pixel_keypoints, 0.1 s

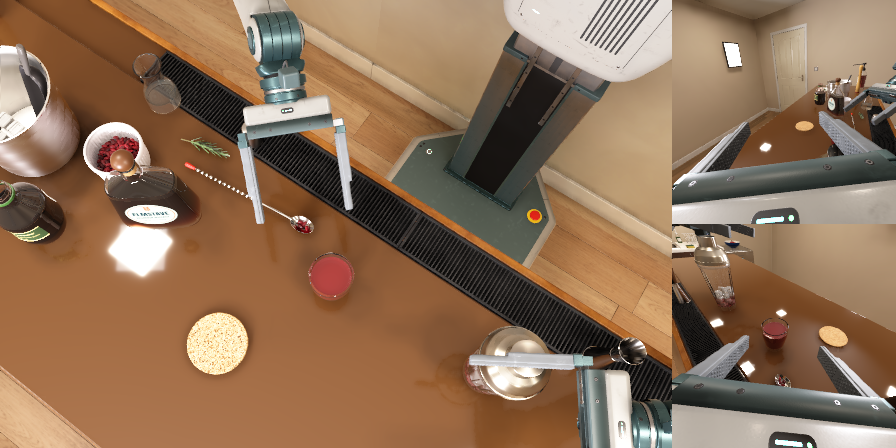R -50 -25 899, 15 97 20, -99 16 -1, 128. L 173 234 685, -99 -2 14, 5 -96 27, 128. Camera 961, 1 -32 -95

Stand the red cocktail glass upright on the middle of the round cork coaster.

R462369519519471520427491517 L747800500642696500644876500
